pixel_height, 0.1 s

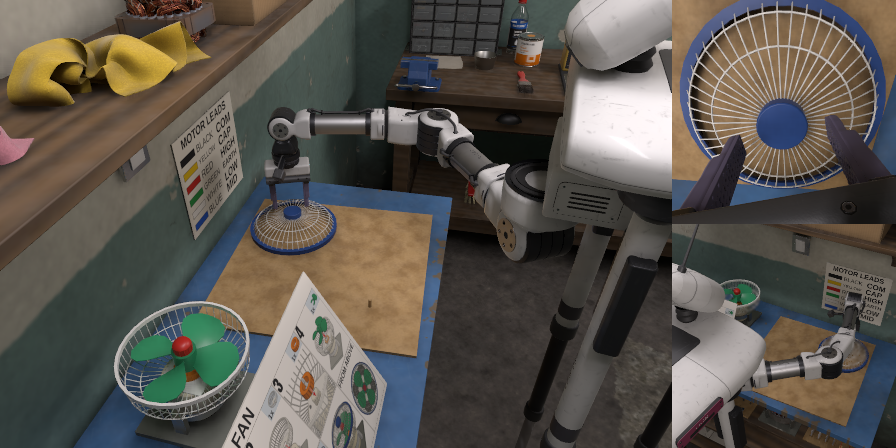R -142 760 1130, 0 100 -1, -99 0 -10, 70. Base. Camera 850, -2 59 80, 100 3 0

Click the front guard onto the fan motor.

R290203088500500500500
